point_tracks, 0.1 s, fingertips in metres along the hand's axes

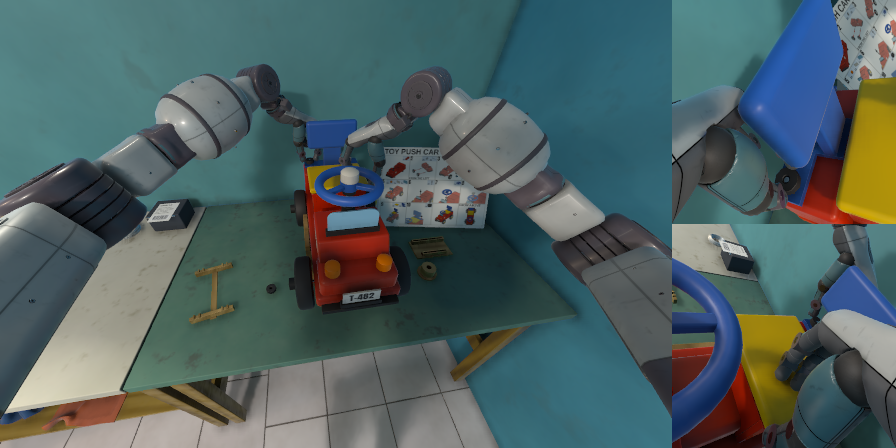R 71 -137 636, -2 74 67, -81 -40 42, 51, tips 21 22 153, 33 95 155, 9 93 154. L -92 -231 761, 6 78 63, -65 51 -56, 1, tips 7 -43 153, 37 -74 155, 9 -56 88. Base. Head -9 41. Camera 1415, 0 -75 -66
0: (364.6, 131.7, 0.556)
1: (371.0, 178.6, 0.621)
2: (349.4, 170.8, 0.651)
3 thumb: (0.021, 0.022, 0.153)
4 index: (0.033, 0.095, 0.155)
5 middle: (0.009, 0.093, 0.154)
10: (302.7, 117.1, 0.685)
11: (305.7, 156.1, 0.755)
12: (310.2, 154.0, 0.767)
13 thumb: (0.007, -0.043, 0.153)
14 index: (0.037, -0.074, 0.155)
15 middle: (0.009, -0.056, 0.088)
base: (0.000, 0.000, 0.000)
head: (-0.149, 0.722)

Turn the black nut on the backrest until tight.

0: (363.5, 135.6, 0.565)
1: (370.9, 181.5, 0.628)
2: (349.5, 174.2, 0.660)
4 index: (0.034, 0.096, 0.155)
5 middle: (0.009, 0.092, 0.154)
10: (302.8, 118.3, 0.690)
11: (305.9, 156.8, 0.760)
12: (310.1, 154.9, 0.771)
13 thumb: (0.002, -0.044, 0.153)
14 index: (0.041, -0.073, 0.154)
15 middle: (0.009, -0.056, 0.087)
head: (-0.152, 0.720)
